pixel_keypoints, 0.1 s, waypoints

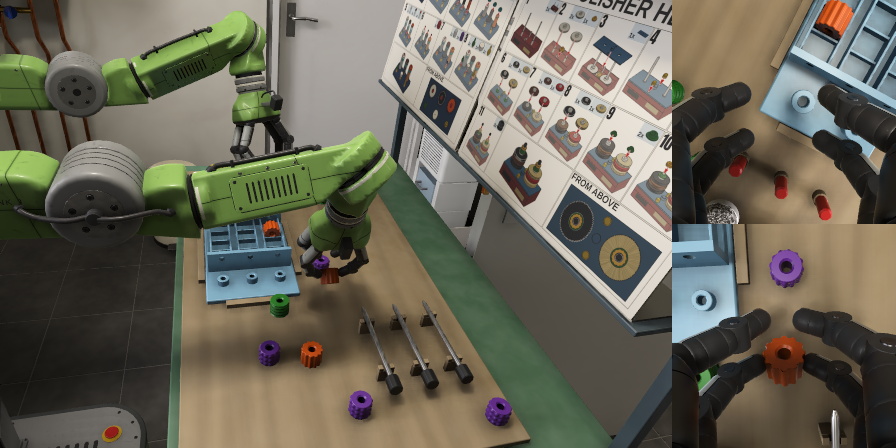R -12 65 818, -17 55 82, 97 -4 23, 14, tips 18 -16 145, 18 14 144, -18 21 146, -18 -21 146. L -143 -121 989, 16 95 27, -76 29 -58, 44, tips 18 30 147, 18 -30 147, -18 -30 146, -18 30 147. Base. Camera 582, 9 -83 -54

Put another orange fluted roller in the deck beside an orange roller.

R508506551489571536504569535t500500500i500500500m500493498r500507498 L416318525418409527439399526t500500500i500500500m500500500r500500500 B500500500
